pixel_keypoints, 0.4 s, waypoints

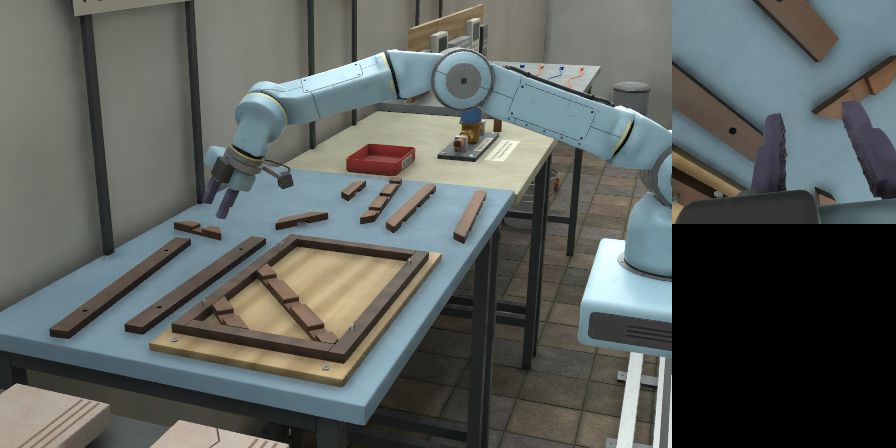R -200 -24 1489, -42 84 34, -56 -54 63, 40. Base. Camera 530, -1 -95 -32

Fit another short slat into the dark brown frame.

R407384533387479540362450522 B500499500
